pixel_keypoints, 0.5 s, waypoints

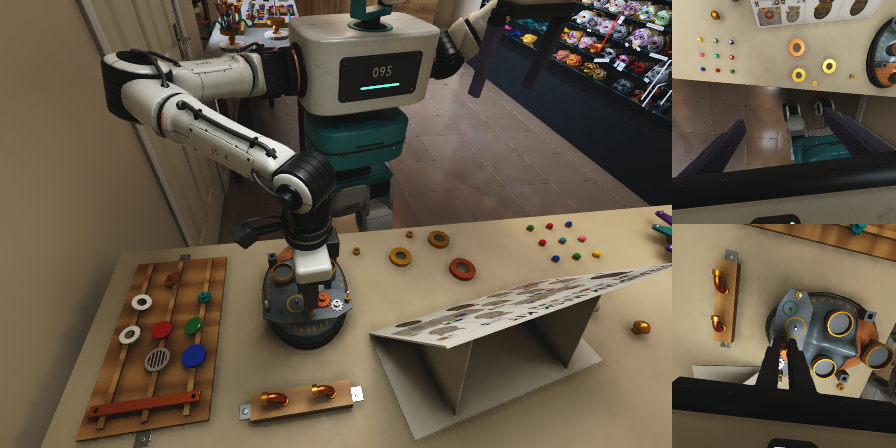R -46 132 564, -3 71 71, -21 -70 69, 12. L 330 -273 621, -4 71 70, -93 24 -29, 128. Base. Camera 610, 4 -71 -70

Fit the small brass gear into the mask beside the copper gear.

R472547505476619507473600501 L694186500 B500500500
